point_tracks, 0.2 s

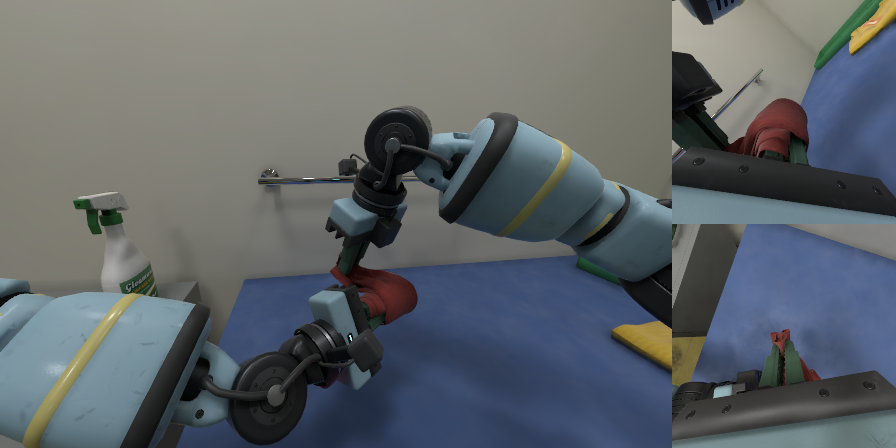R 21 67 394, -26 80 55, 74 -21 64, 5. L 82 114 367, 74 -25 63, 31 95 2, 4. Base. Head -8 18. Camera 374, 0 -95 -31
0: (372.7, 201.9, 0.329)
1: (342.2, 266.0, 0.386)
2: (353.0, 261.2, 0.403)
10: (329.7, 342.0, 0.292)
11: (391.2, 305.4, 0.367)
12: (386.5, 290.6, 0.367)
base: (0.000, 0.000, 0.000)
head: (-0.140, 0.315)

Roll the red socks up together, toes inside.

0: (373.1, 206.9, 0.329)
1: (340.3, 271.5, 0.383)
2: (355.9, 264.5, 0.406)
10: (329.8, 342.0, 0.292)
11: (390.8, 304.1, 0.367)
12: (386.9, 291.7, 0.367)
